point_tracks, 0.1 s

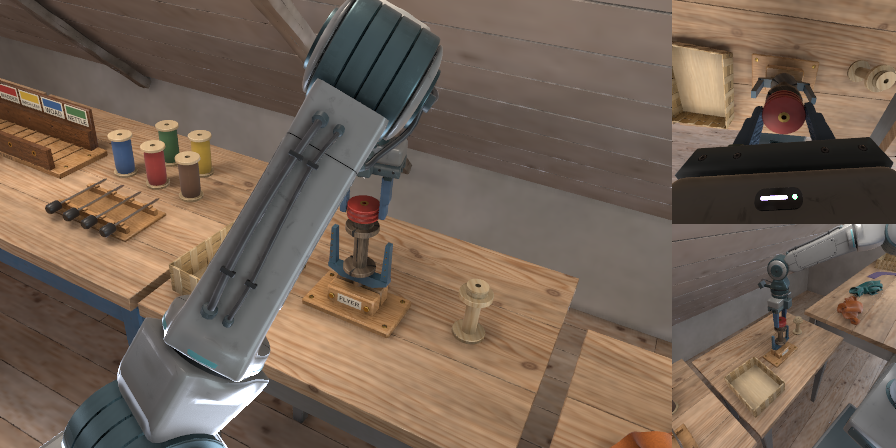R 45 -28 974, -4 83 55, 95 20 -24, 53. Camera 720, 4 -83 -55
0: (368.1, 137.2, 0.908)
1: (341.1, 201.3, 0.983)
2: (385.1, 210.2, 0.966)

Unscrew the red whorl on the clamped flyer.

0: (368.9, 136.4, 0.909)
1: (339.1, 199.2, 0.987)
2: (388.8, 210.9, 0.963)
